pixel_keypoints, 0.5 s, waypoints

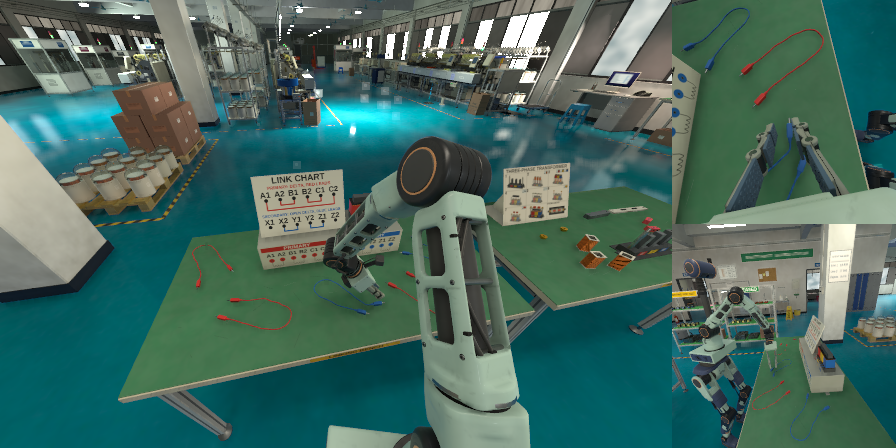R 142 232 783, 50 55 66, 34 58 -74, 28. Base. Camera 752, 0 -79 -61

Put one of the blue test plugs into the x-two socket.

R524577524537593511542611509
